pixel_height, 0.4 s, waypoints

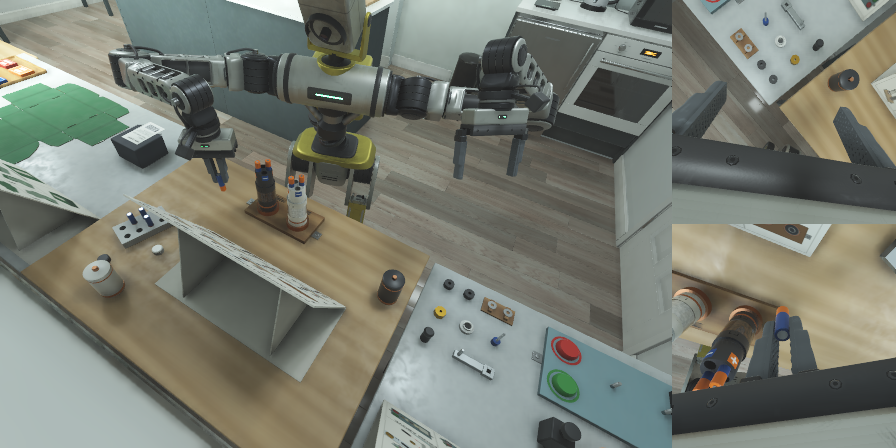R -245 534 600, 6 100 0, -100 6 -3, 13. L 335 400 510, 7 88 -47, -99 0 -16, 110. Base. Camera 704, 5 75 66, 100 -7 0

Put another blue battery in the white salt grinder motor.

R279155234501474494495 L485171304
